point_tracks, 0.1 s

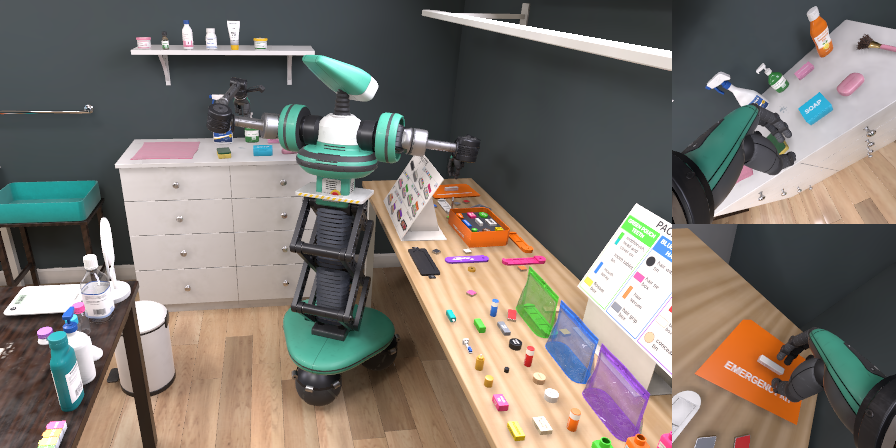R 577 -240 2586, -2 91 41, -22 -41 89, 29, tips 15 25 124, 23 69 126, 6 68 125, -10 40 66, -21 39 59. L -431 -496 2546, -1 91 42, 7 42 -90, 22, tips 15 -29 125, 24 -65 126, 7 -66 125, -10 -40 66, -21 -39 59. Base. Camera 953, 2 -91 -42
0: (455.9, 150.2, 2.537)
1: (455.3, 175.6, 2.564)
2: (451.0, 172.3, 2.608)
3: (0.015, 0.025, 0.124)
4: (0.023, 0.069, 0.126)
5: (0.006, 0.068, 0.125)
6: (-0.010, 0.040, 0.066)
7: (-0.021, 0.039, 0.059)
10: (244.0, 94.9, 2.496)
11: (245.1, 121.1, 2.527)
12: (245.9, 118.9, 2.565)
13: (0.015, -0.029, 0.125)
14: (0.024, -0.065, 0.126)
15: (0.007, -0.066, 0.125)
16: (-0.010, -0.040, 0.066)
17: (-0.021, -0.039, 0.059)
base: (0.000, 0.000, 0.000)

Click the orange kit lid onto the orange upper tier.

0: (456.2, 150.2, 2.535)
1: (455.5, 175.6, 2.563)
2: (451.2, 172.4, 2.606)
6: (-0.010, 0.040, 0.065)
10: (244.1, 94.7, 2.493)
11: (245.3, 120.9, 2.525)
12: (246.0, 118.8, 2.563)
14: (0.024, -0.066, 0.126)
17: (-0.021, -0.039, 0.058)
base: (0.025, 0.013, 0.003)
